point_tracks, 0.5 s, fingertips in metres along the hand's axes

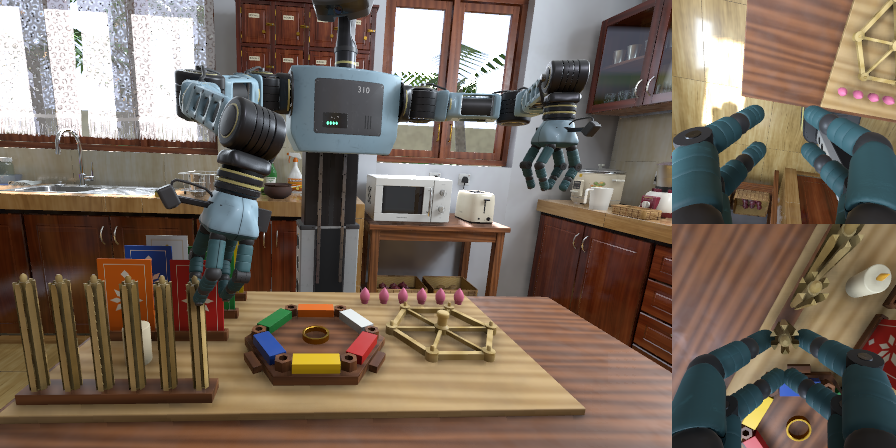R -166 90 450, -26 97 5, -56 -19 81, 16, tips 19 -15 131, 19 17 131, -19 6 127, -19 -6 127. L 468 -89 743, -4 98 20, -97 1 -24, 32, tips 19 24 131, 19 -24 131, -19 -24 131, -19 24 131. Base. Camera 347, 4 -98 -20
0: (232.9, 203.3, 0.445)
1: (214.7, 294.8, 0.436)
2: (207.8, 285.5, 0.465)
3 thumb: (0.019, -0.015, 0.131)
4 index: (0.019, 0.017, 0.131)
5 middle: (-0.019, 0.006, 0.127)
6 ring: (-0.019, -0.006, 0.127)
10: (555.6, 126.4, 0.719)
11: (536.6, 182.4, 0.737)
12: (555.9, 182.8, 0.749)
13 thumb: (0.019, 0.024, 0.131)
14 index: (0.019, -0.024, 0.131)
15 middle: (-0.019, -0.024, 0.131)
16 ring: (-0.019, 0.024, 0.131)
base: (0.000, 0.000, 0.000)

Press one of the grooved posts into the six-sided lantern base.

0: (232.4, 178.5, 0.437)
1: (212.4, 269.3, 0.434)
2: (208.2, 264.6, 0.452)
3 thumb: (0.019, -0.009, 0.130)
4 index: (0.019, 0.006, 0.128)
5 middle: (-0.019, 0.007, 0.128)
6 ring: (-0.019, -0.007, 0.128)
10: (555.6, 126.4, 0.719)
11: (536.5, 182.4, 0.737)
12: (556.0, 182.8, 0.749)
14 index: (0.019, -0.025, 0.131)
15 middle: (-0.019, -0.025, 0.131)
